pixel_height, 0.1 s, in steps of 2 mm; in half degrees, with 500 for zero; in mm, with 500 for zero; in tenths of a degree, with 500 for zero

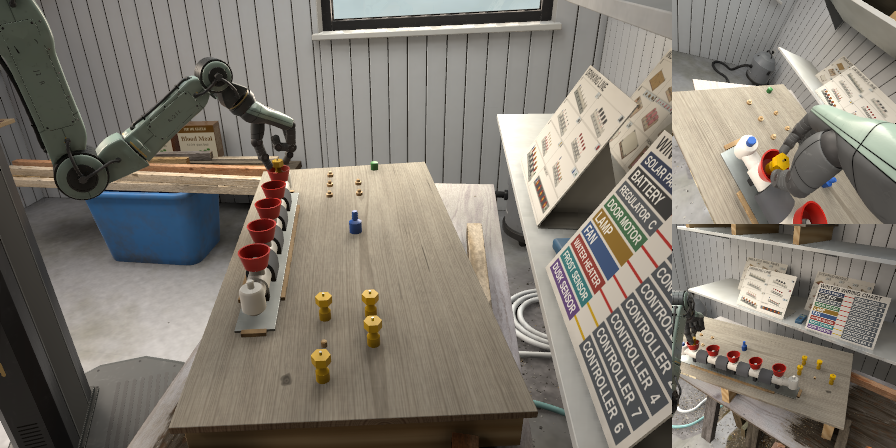R -172 412 1215, 1 100 1, 91 -2 42, 15, tips 18 33 148, 22 79 149, 8 54 84, -13 50 75. Base. Camera 1264, -3 44 90, 100 7 0

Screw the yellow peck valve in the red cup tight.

R277160426500500500496t487504500i513496500m500500500r500500499 B500500500
